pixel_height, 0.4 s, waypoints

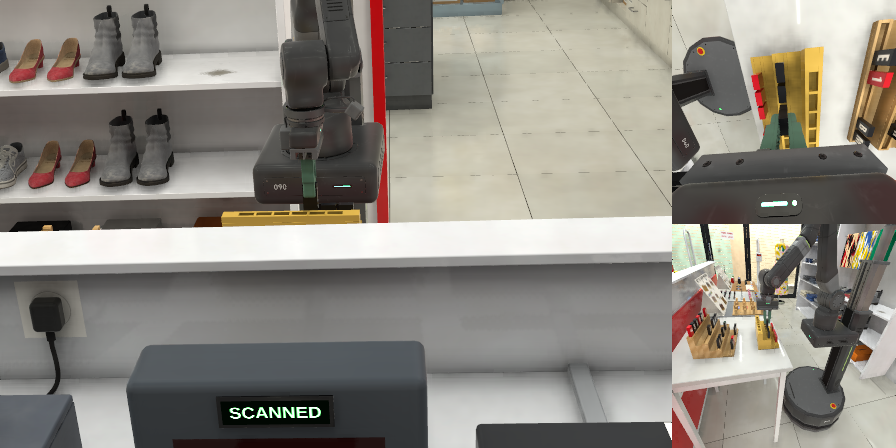R -76 621 1596, 0 100 0, -8 0 -100, 11. Base. Camera 751, -2 40 92, 100 5 0

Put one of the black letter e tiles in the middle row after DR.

R310196114500500500496 B500500500
